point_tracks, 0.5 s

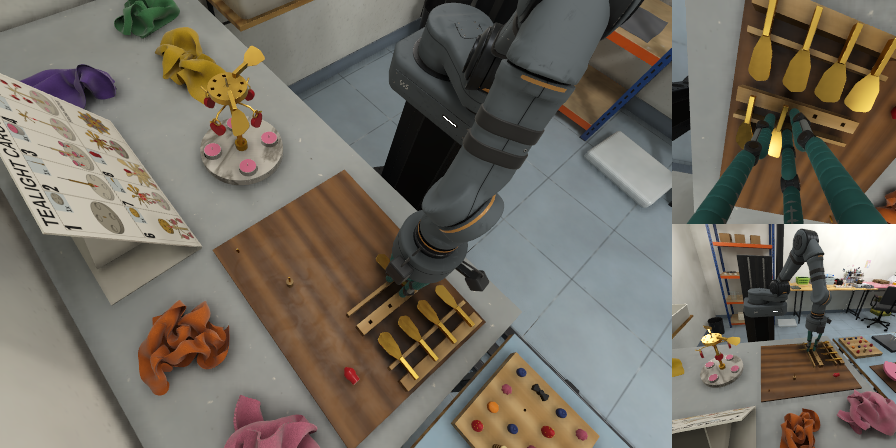R 127 111 692, -8 46 89, 14 89 -44, 28. Base. Camera 700, 8 -45 -89
0: (418.4, 257.2, 0.586)
1: (397.8, 268.4, 0.703)
2: (403.4, 292.0, 0.682)
base: (0.000, 0.000, 0.000)

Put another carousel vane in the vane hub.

0: (417.7, 257.9, 0.588)
1: (398.4, 273.9, 0.701)
2: (401.6, 287.6, 0.688)
